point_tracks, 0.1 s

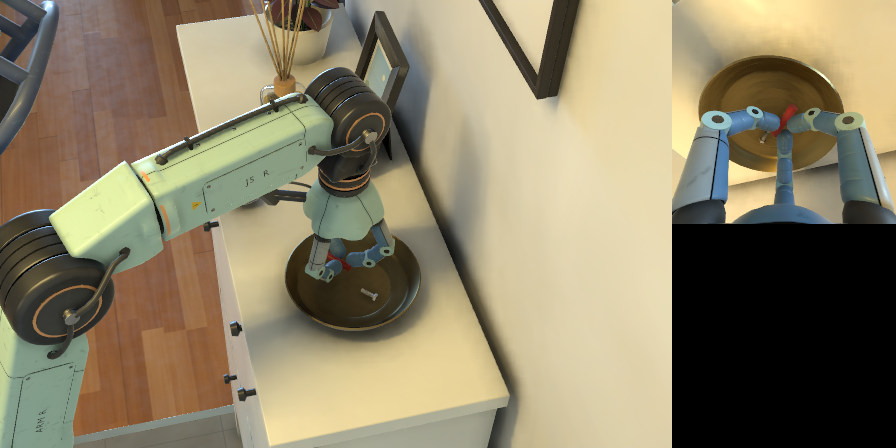R 8 50 1215, -1 67 74, 60 -59 54, 10, tips 0 -14 132, 10 7 131, -10 7 131. Camera 964, 1 -67 -74
0: (342.8, 196.7, 1.126)
1: (334.0, 270.2, 1.207)
2: (348.1, 255.7, 1.223)
3: (0.000, -0.014, 0.132)
4: (0.010, 0.007, 0.131)
5: (-0.010, 0.007, 0.131)

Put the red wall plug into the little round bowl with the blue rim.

0: (332.0, 168.2, 1.113)
1: (326.1, 242.1, 1.197)
2: (335.8, 232.5, 1.208)
3: (0.000, -0.011, 0.130)
4: (0.009, 0.004, 0.130)
5: (-0.009, 0.005, 0.129)
